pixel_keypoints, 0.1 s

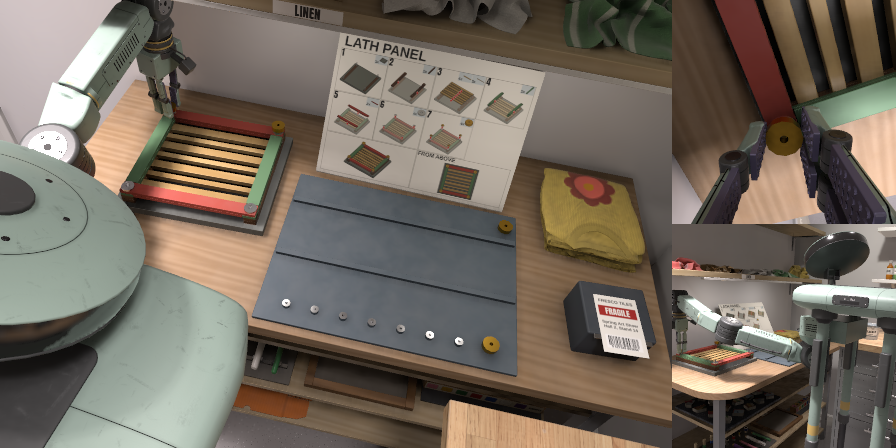R -372 -270 1215, -8 63 77, -49 65 -58, 27. Base. Camera 1682, 8 -63 -77

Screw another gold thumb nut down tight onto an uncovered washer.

R324248501342307503325328498 B500500500
